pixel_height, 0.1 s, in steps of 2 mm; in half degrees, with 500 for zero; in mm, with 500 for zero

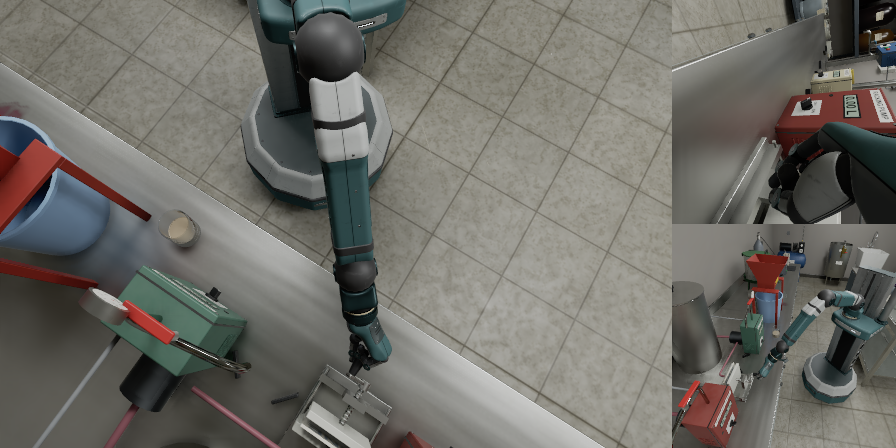R 41 917 -44, -41 80 -44, 75 1 -67, 0, tips 14 42 121, 22 54 123, 5 37 67. Camera 1637, 0 97 26, 100 0 0

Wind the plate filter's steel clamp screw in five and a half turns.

R351357337501500501500t502494504i499498500m500500502
